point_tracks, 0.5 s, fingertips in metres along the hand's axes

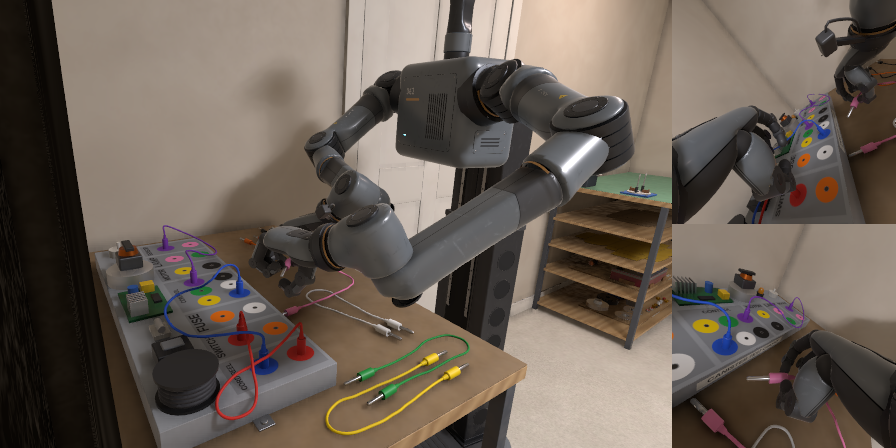R -103 89 879, -24 95 19, -80 -31 51, 0, tips 16 35 107, 25 57 108, 6 45 63, -14 43 57. L -100 89 651, -44 74 51, 69 65 -34, 9, tips 17 -28 107, 26 -64 109, 6 -44 75, -13 -40 67. Base. Camera 408, 4 -96 -28
0: (300.2, 211.0, 0.856)
1: (291.0, 265.6, 0.874)
2: (284.2, 262.3, 0.884)
3 thumb: (0.016, 0.035, 0.107)
4 index: (0.025, 0.057, 0.108)
5 middle: (0.006, 0.045, 0.063)
6 ring: (-0.014, 0.043, 0.057)
10: (303.0, 223.5, 0.590)
11: (278.7, 285.0, 0.646)
12: (267.1, 272.3, 0.656)
13 thumb: (0.017, -0.028, 0.107)
14 index: (0.026, -0.064, 0.109)
15 middle: (0.006, -0.044, 0.075)
16 ring: (-0.013, -0.040, 0.067)
base: (0.000, 0.000, 0.000)

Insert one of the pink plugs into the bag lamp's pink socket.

0: (303.0, 199.7, 0.848)
1: (293.9, 252.3, 0.885)
2: (285.6, 249.1, 0.888)
3 thumb: (0.019, 0.042, 0.104)
4 index: (0.025, 0.050, 0.105)
5 middle: (0.006, 0.045, 0.064)
10: (303.0, 223.6, 0.590)
11: (278.8, 285.1, 0.646)
12: (267.0, 272.3, 0.656)
14 index: (0.026, -0.065, 0.109)
